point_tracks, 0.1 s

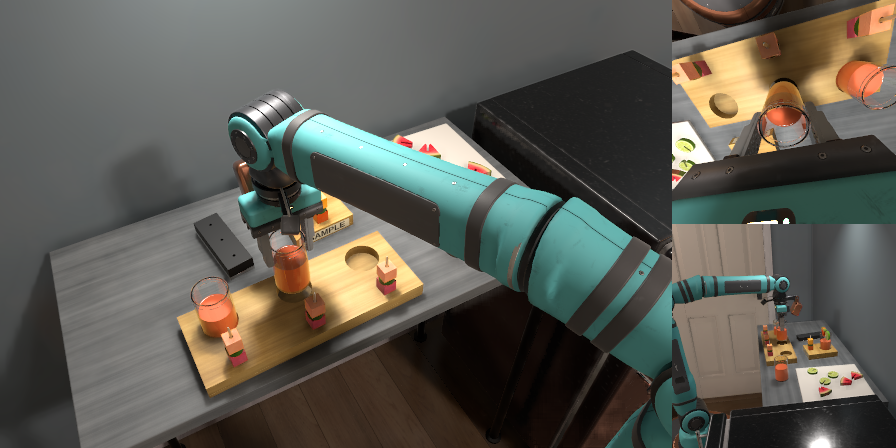R -75 40 851, 4 71 70, -88 36 -31, 57. Base. Camera 1625, -5 -71 -70
0: (278.1, 190.9, 0.767)
1: (309.2, 239.6, 0.863)
2: (264.4, 258.3, 0.839)
base: (0.000, 0.000, 0.000)

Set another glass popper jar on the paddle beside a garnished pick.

0: (280.1, 199.0, 0.777)
1: (308.8, 247.0, 0.873)
2: (268.1, 264.1, 0.850)
